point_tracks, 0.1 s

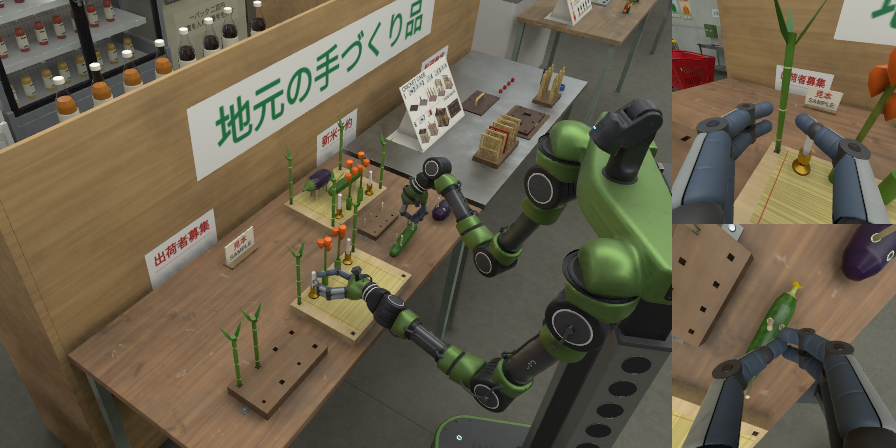R 274 -21 2049, 7 67 74, 99 -14 3, 0, tips 0 -5 143, 12 4 144, -12 4 145. L -46 166 1712, -96 -14 23, 27 -62 73, 24, tips 0 21 146, 12 -20 146, -12 -20 147. Base. Camera 1372, 3 -77 -64
0: (413.8, 192.9, 1.961)
1: (409.9, 217.5, 2.049)
2: (415.5, 216.7, 2.050)
3: (0.000, -0.005, 0.143)
4: (0.012, 0.004, 0.144)
5: (-0.012, 0.004, 0.145)
10: (358.8, 286.1, 1.684)
11: (321.5, 274.0, 1.728)
12: (317.1, 284.5, 1.696)
13: (0.000, 0.021, 0.146)
14: (0.012, -0.020, 0.146)
15: (-0.012, -0.020, 0.147)
base: (0.000, 0.000, 0.000)

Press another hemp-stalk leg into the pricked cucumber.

0: (413.5, 191.2, 1.958)
1: (402.8, 216.6, 2.045)
2: (421.4, 215.6, 2.043)
3: (0.000, -0.034, 0.146)
4: (0.012, 0.033, 0.147)
5: (-0.012, 0.030, 0.146)
10: (359.1, 286.1, 1.683)
11: (321.7, 274.0, 1.727)
12: (317.3, 284.5, 1.695)
13: (0.000, 0.022, 0.146)
15: (-0.012, -0.021, 0.147)
